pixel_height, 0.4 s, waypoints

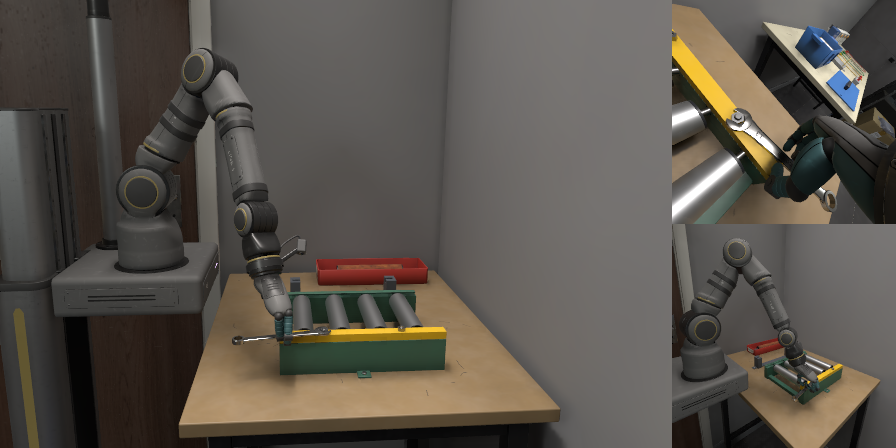R -86 396 888, 7 98 20, 27 18 -95, 11, tips 15 22 90, 14 56 91, 5 36 62. Base. Camera 465, 0 21 98, 100 -1 0

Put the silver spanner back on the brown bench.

R284338070500501500501t500500500i500500500m500500500 B500500500
